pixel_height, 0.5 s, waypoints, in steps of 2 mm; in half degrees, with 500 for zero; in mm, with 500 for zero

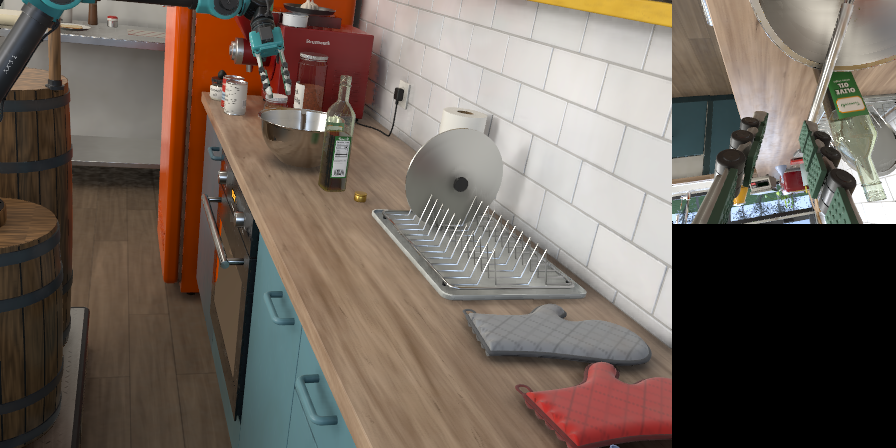R -106 336 1815, 33 74 -58, 94 -28 18, 34. Camera 1469, 5 35 93, 99 -13 0

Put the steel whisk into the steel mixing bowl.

R271083571500500500500
